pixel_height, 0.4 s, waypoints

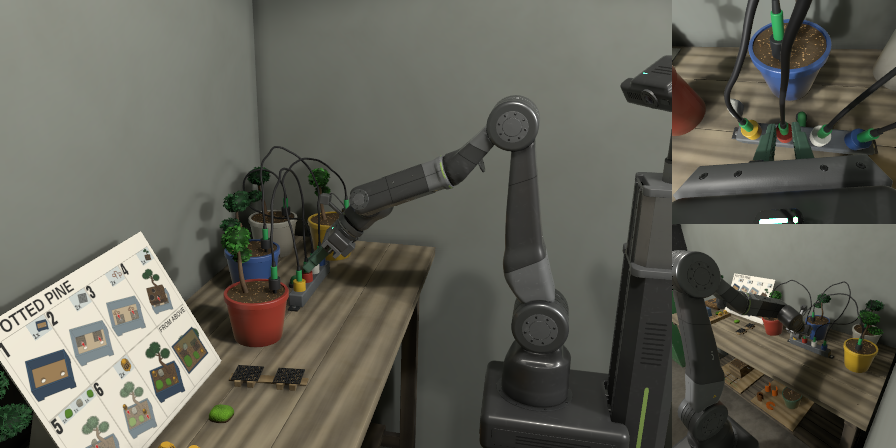R -71 617 1546, -70 71 7, 10 0 100, 22. Base. Camera 692, 0 32 95, 100 1 0

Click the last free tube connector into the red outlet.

R323261083500500501506 B500500500
